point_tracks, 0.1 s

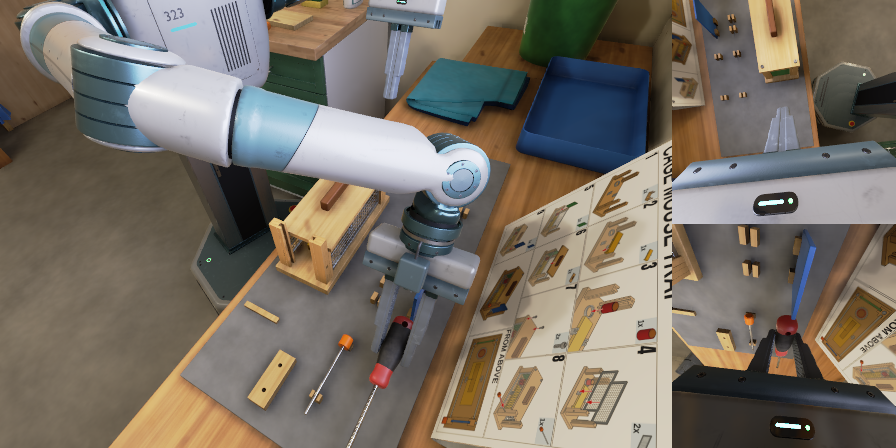R 80 173 499, -17 90 40, 87 32 -37, 33. L 108 -262 712, -11 85 52, -86 -34 38, 0. Base. Camera 1362, -7 -66 -75
0: (414.3, 274.3, 0.451)
1: (374.9, 338.8, 0.508)
2: (410.1, 356.0, 0.489)
10: (401.9, 22.0, 0.649)
11: (385.0, 89.9, 0.715)
12: (394.2, 91.9, 0.708)
base: (0.000, 0.000, 0.000)

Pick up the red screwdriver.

0: (411.3, 219.0, 0.406)
1: (379.2, 292.4, 0.475)
2: (410.7, 303.1, 0.462)
10: (401.7, 21.8, 0.649)
11: (384.8, 89.7, 0.715)
12: (394.1, 91.7, 0.708)
